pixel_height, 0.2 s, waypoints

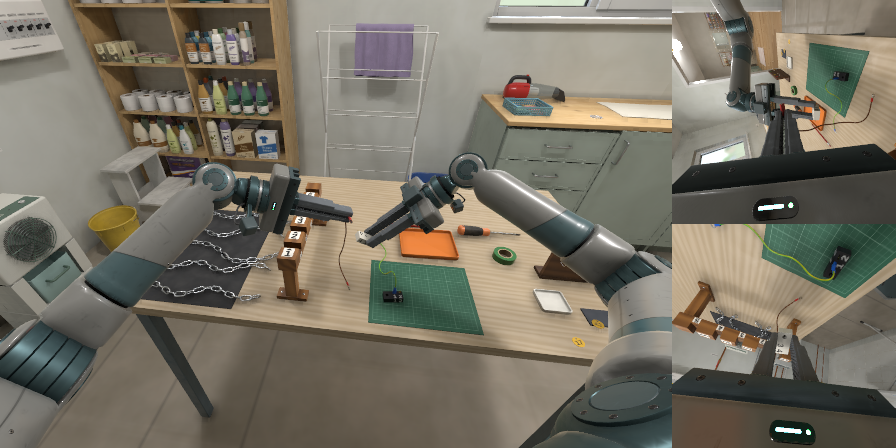R 87 468 569, -73 69 1, 9 12 -99, 24. L 19 366 520, 91 36 18, -36 93 -5, 4. Camera 633, 0 60 80, 100 0 0

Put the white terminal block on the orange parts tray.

R370243201506485529476 L345212257523499484496
